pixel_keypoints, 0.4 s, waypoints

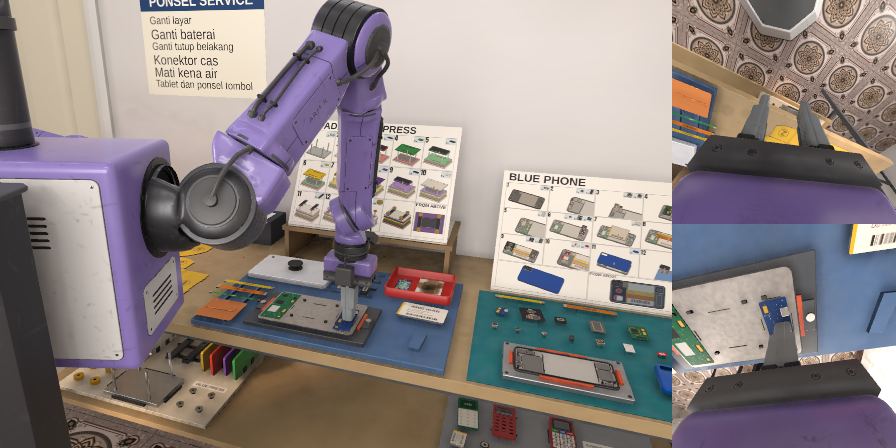R 26 176 980, -2 95 32, 95 12 -30, 0. L -456 89 929, -1 95 32, -100 -2 2, 40. Camera 527, 1 -95 -32

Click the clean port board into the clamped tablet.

R514556505507637505517639505 L250478500
